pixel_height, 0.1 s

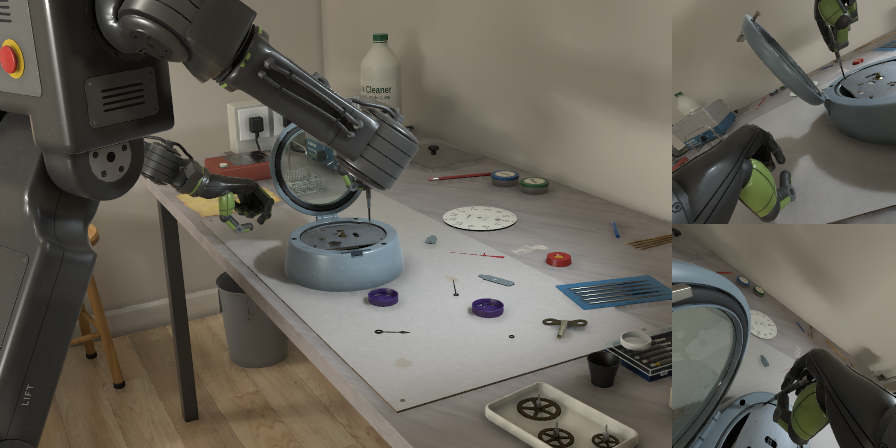R 42 433 1407, 8 100 4, 95 -9 31, 0, tips 18 36 106, 19 54 108, 7 45 63, -10 43 56, -22 42 51. L -172 529 1508, 37 93 -1, -79 31 -53, 3, tips 17 -34 107, 18 -60 107, 6 -43 74, -10 -40 66, -21 -39 59. Base. Camera 554, -1 33 94, 100 4 0

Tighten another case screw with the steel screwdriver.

R369193118499501500500t501511494i503488492m500500500r500499500l501499501 L256228026500500500501t500500500i500500500m500500499r500500500l500500500 B500500500
